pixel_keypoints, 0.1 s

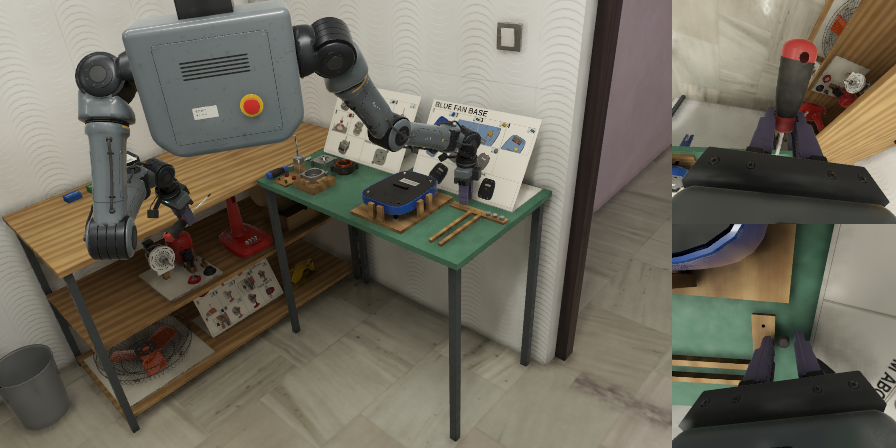R 433 -86 1846, 11 86 51, 51 -48 71, 30. L -457 -18 1689, 15 59 79, -82 -37 43, 27. Base. Camera 933, -11 -86 -51

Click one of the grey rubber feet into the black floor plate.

R628411500627462506629458494 L335453500348488497353492503 B500500500
